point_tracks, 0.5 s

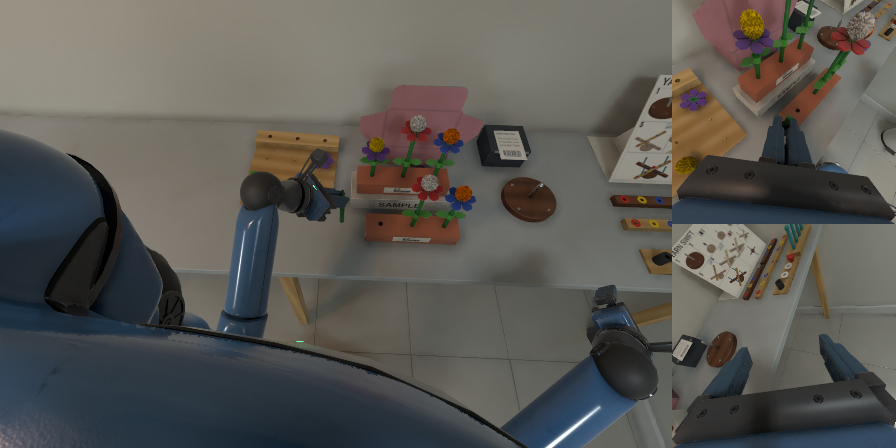R 562 180 636, 65 -15 74, 39 91 -16, 94. L 10 -57 740, 62 -1 78, 53 74 -41, 8. Base. Camera 1604, 0 -49 -87
0: (620.4, 339.4, 0.547)
1: (604.8, 287.0, 0.645)
2: (635.8, 342.0, 0.626)
10: (302.5, 195.3, 0.646)
11: (342.6, 202.6, 0.734)
12: (336.0, 193.9, 0.746)
base: (0.000, 0.000, 0.000)

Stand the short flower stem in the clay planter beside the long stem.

0: (620.4, 339.4, 0.547)
1: (604.8, 287.0, 0.645)
2: (635.8, 342.0, 0.627)
10: (321.1, 212.0, 0.648)
11: (359.4, 218.7, 0.734)
12: (355.1, 212.0, 0.742)
